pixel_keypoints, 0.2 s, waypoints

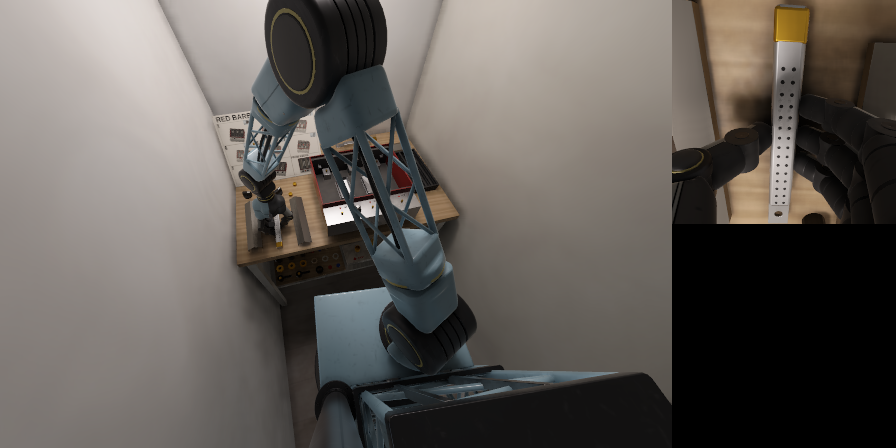R -240 1 911, -1 54 84, -98 18 -13, 18, tips 0 -22 175, 30 20 178, 0 20 178, -30 20 178. Base. Camera 795, 0 -54 -84

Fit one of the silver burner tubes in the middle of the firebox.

R432463464441492467436493469t500524489i500487495m500487495r500487495 B500500500
